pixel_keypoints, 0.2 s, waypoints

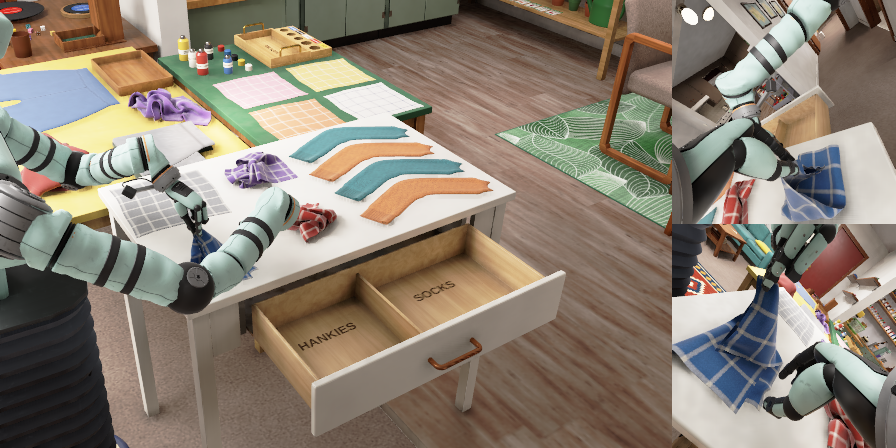R -192 62 1639, -6 80 60, -54 -53 65, 18, tips 13 19 104, 13 61 105, 6 37 63. L -302 16 1587, 14 86 48, -91 -7 40, 0, tips 12 -32 106, 14 -44 106, 6 -38 53. Base. Camera 1853, 2 -84 -55

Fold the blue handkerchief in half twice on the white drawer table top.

R411483492412547500406535496t500503500i500496500m500500500 L346432501t502480492i503519492m500500500 B500500500
